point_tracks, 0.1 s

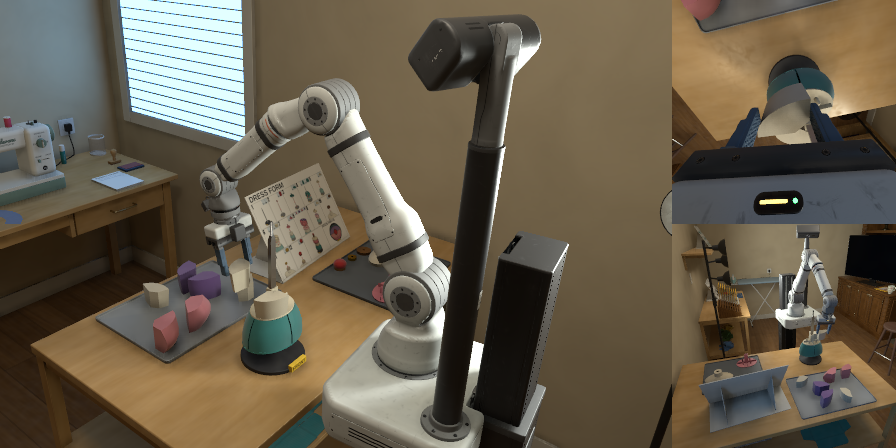R -246 102 1461, 12 92 37, 68 -35 64, 63. Base. Camera 977, 4 -91 -42
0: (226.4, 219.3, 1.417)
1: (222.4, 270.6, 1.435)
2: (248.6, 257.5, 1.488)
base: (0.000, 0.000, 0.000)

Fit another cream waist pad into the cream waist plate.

0: (233.5, 226.9, 1.402)
1: (232.7, 278.4, 1.420)
2: (254.1, 264.5, 1.475)
